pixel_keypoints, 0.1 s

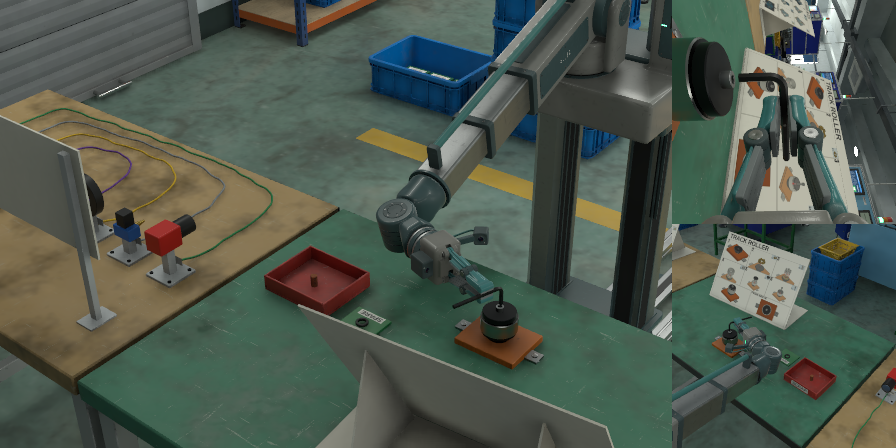R 225 102 1646, 51 43 -74, -4 -85 -53, 6. Base. Camera 1077, -4 -85 -53

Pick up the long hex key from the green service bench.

R597546501642607500643591502 B500500500
